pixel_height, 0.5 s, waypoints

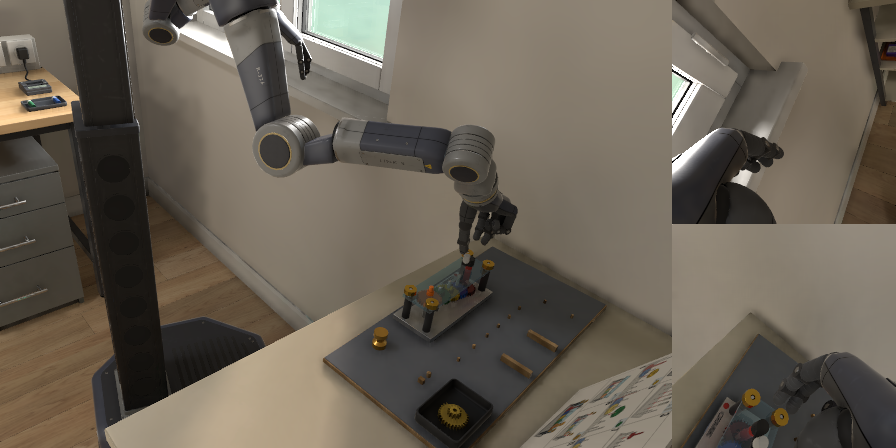R 290 534 837, 0 100 0, 71 0 71, 40, tips 15 20 124, 24 75 125, 6 74 125, -10 41 64, -21 40 59. L -107 419 1399, -17 98 -1, -98 -17 -7, 96, tips 15 12 123, 21 -106 124, 4 -106 125, -13 -107 122, -28 -104 102. Base. Camera 671, 4 53 85, 100 -8 0

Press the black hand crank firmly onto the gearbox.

R472240138500500500503t548537485i502544490m500538499r498510532l498503518 L280068253 B500500500
